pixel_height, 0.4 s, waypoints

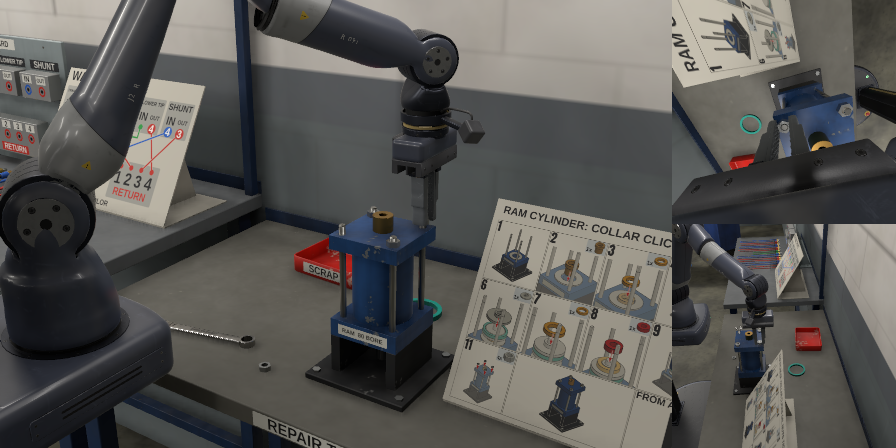R 121 415 1101, 1 100 -1, -54 0 -84, 16. Base. Camera 665, -1 36 93, 100 2 0

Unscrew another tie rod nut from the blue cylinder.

R424213250500500500515 B500500500
